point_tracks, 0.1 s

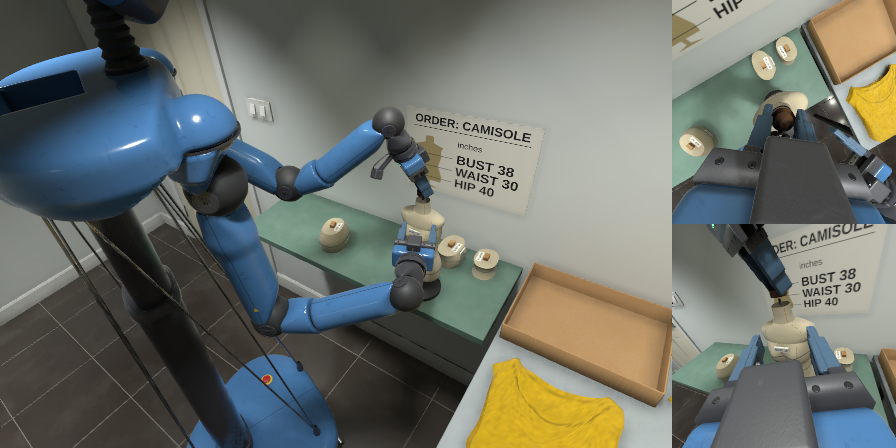R 210 16 1024, 28 -60 75, 96 11 -27, 62. L 234 -95 1069, 50 62 60, 22 58 -79, 32. Base. Camera 1778, -10 -78 -61
0: (411.4, 260.6, 0.934)
1: (401.4, 227.4, 1.035)
2: (434.3, 231.0, 1.013)
10: (405.1, 154.3, 0.997)
11: (427.1, 192.2, 1.048)
12: (419.3, 182.2, 1.089)
base: (0.000, 0.000, 0.000)

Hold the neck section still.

0: (411.2, 258.4, 0.939)
1: (401.0, 225.0, 1.040)
2: (433.8, 228.0, 1.017)
10: (405.1, 154.2, 0.997)
11: (426.1, 191.0, 1.053)
12: (420.2, 183.3, 1.085)
